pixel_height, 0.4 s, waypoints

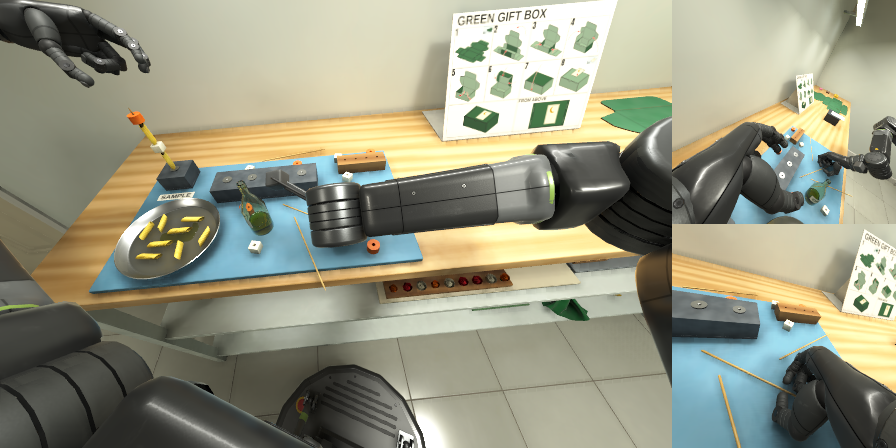R -24 390 302, -26 96 13, 47 0 89, 4, tips 18 33 106, 18 61 108, 6 44 74, -10 40 66, -21 39 60. L -356 107 409, 67 57 -48, -58 0 -81, 66, tips 15 -6 125, 24 -87 125, 6 -87 125, -10 -40 66, -21 -39 60. Base. Head 20 43. Camera 398, -4 79 62, 100 5 0

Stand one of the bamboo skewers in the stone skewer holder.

R333225007500500500496t500504500i501493500m500500500r500500501l500500500 L112067291t500501500i500500500m500500500r500500499l500500500 B500500500
